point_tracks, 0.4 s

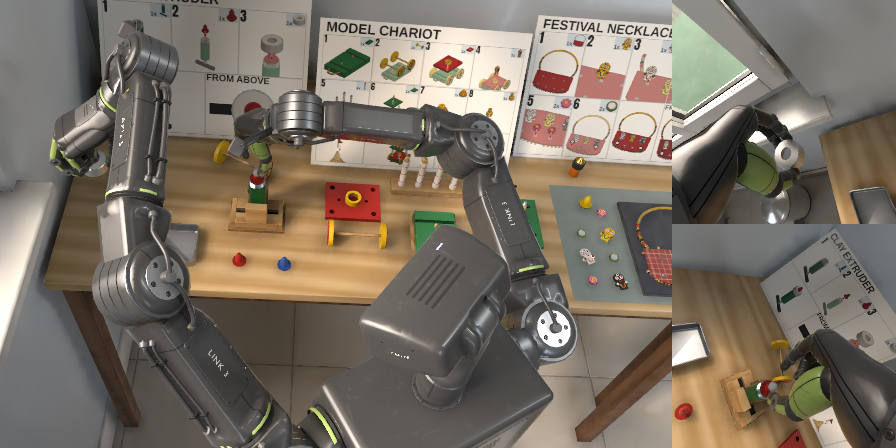R -147 -111 1249, -9 59 80, -61 -67 42, 20, tips 15 22 124, 15 71 125, 6 43 74, -10 40 66, -21 39 60. L -364 -92 1057, -7 58 81, 97 -16 20, 32, tips 15 -24 124, 24 -71 125, 7 -70 125, -10 -43 56, -22 -42 51. Base. Camera 1132, 9 -58 -81
0: (252.0, 112.5, 1.153)
1: (258.9, 167.7, 1.241)
2: (246.3, 153.6, 1.258)
3: (0.015, 0.022, 0.124)
4: (0.015, 0.071, 0.125)
5: (0.006, 0.043, 0.074)
6: (-0.010, 0.040, 0.066)
7: (-0.021, 0.039, 0.060)
10: (75.2, 104.8, 0.960)
11: (110.9, 159.7, 1.062)
12: (75.2, 164.5, 1.052)
13: (0.015, -0.024, 0.124)
14: (0.024, -0.071, 0.125)
15: (0.007, -0.070, 0.125)
16: (-0.010, -0.043, 0.056)
17: (-0.022, -0.042, 0.051)
base: (0.000, 0.000, 0.000)

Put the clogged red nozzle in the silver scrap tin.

0: (253.9, 114.1, 1.157)
1: (259.8, 168.1, 1.246)
2: (249.0, 155.9, 1.260)
3: (0.015, 0.027, 0.123)
4: (0.015, 0.067, 0.124)
5: (0.006, 0.044, 0.075)
6: (-0.010, 0.040, 0.065)
7: (-0.021, 0.039, 0.059)
10: (74.9, 104.8, 0.960)
11: (105.5, 160.4, 1.061)
12: (80.2, 163.8, 1.053)
13: (0.015, -0.040, 0.120)
14: (0.023, -0.061, 0.123)
15: (0.006, -0.064, 0.123)
16: (-0.010, -0.044, 0.055)
17: (-0.021, -0.042, 0.051)
